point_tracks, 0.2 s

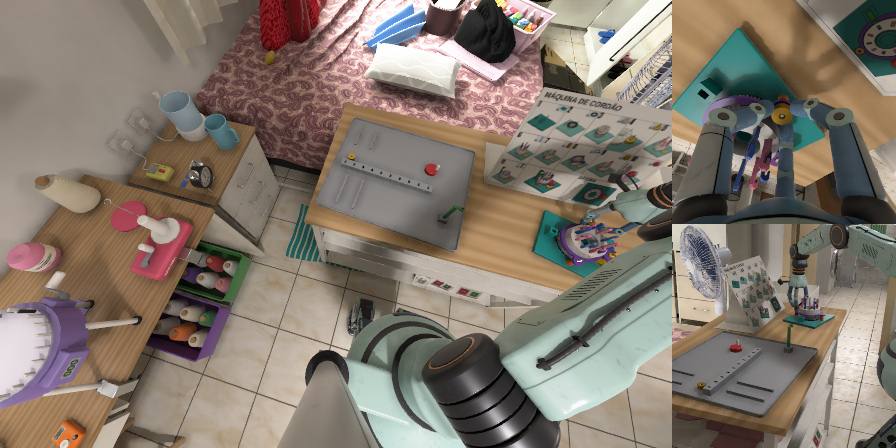R 793 -7 689, -1 36 93, 99 15 -5, 23, tips 0 -22 147, 17 7 146, -14 12 147. Base. Camera 704, 0 -36 -93
0: (643.0, 203.3, 0.577)
1: (585.3, 219.5, 0.690)
2: (600.0, 221.7, 0.688)
3: (0.000, -0.022, 0.147)
4: (0.017, 0.007, 0.146)
5: (-0.014, 0.012, 0.147)
base: (0.000, 0.000, 0.000)

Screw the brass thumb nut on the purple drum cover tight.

0: (643.0, 203.3, 0.577)
1: (583.6, 219.2, 0.690)
2: (601.7, 221.9, 0.688)
3: (0.000, -0.025, 0.146)
4: (0.022, 0.011, 0.146)
5: (-0.021, 0.013, 0.146)
